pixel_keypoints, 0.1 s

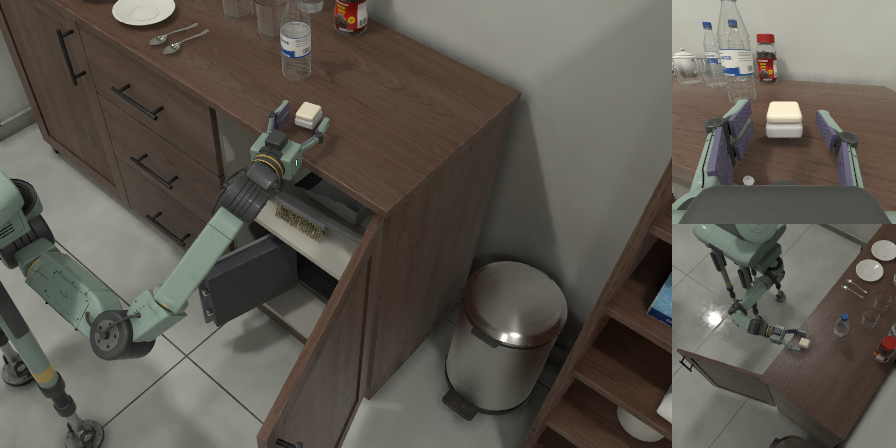R -64 -210 1401, 41 -68 61, 91 32 -25, 76. Camera 1749, 2 -66 -75

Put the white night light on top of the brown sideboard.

R430413473437347475481367475
